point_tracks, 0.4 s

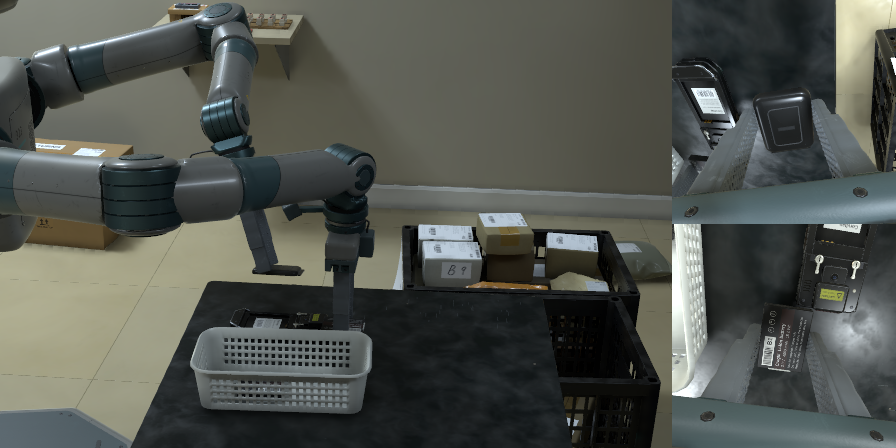R 11 156 1630, -2 91 40, 12 -40 91, 47. L -122 67 1789, 27 96 11, 11 -14 98, 57. Camera 840, 1 -92 -40
0: (343.7, 252.3, 1.582)
1: (339.6, 330.0, 1.600)
2: (344.3, 309.8, 1.661)
10: (246.5, 195.6, 1.776)
11: (269.5, 256.8, 1.827)
12: (261.8, 264.8, 1.751)

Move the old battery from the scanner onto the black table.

0: (350.3, 271.6, 1.589)
1: (347.2, 347.3, 1.611)
2: (351.0, 329.6, 1.663)
10: (246.5, 195.6, 1.776)
11: (268.9, 257.4, 1.822)
12: (262.2, 264.3, 1.756)
